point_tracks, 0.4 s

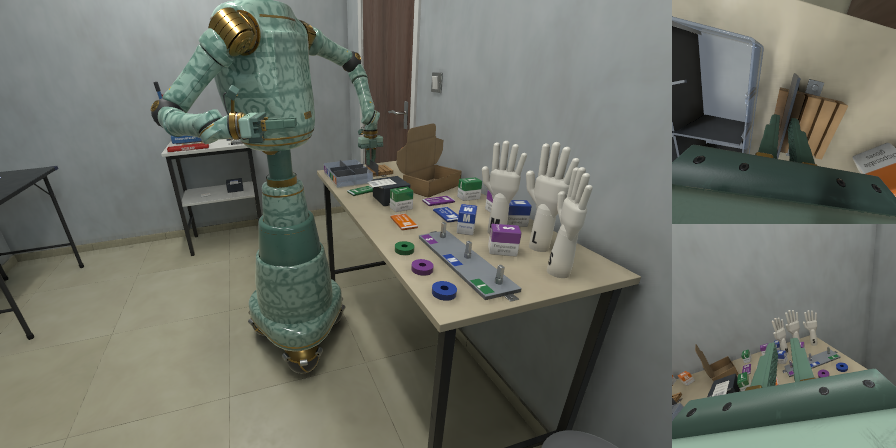R -114 -260 911, 100 -5 -3, -1 42 -91, 20. L 169 -302 1731, 5 91 42, 97 -15 21, 14. Base. Camera 525, -5 -90 -43
0: (244.0, 124.2, 0.915)
1: (291.4, 120.4, 0.929)
2: (289.4, 122.8, 0.893)
10: (369.6, 136.0, 1.680)
11: (373.0, 160.5, 1.734)
12: (366.4, 161.3, 1.727)
base: (0.000, 0.000, 0.000)

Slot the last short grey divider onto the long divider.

0: (244.0, 124.3, 0.915)
1: (291.4, 120.4, 0.929)
2: (289.4, 122.9, 0.893)
10: (369.6, 135.3, 1.679)
11: (371.7, 160.0, 1.731)
12: (367.8, 160.4, 1.727)
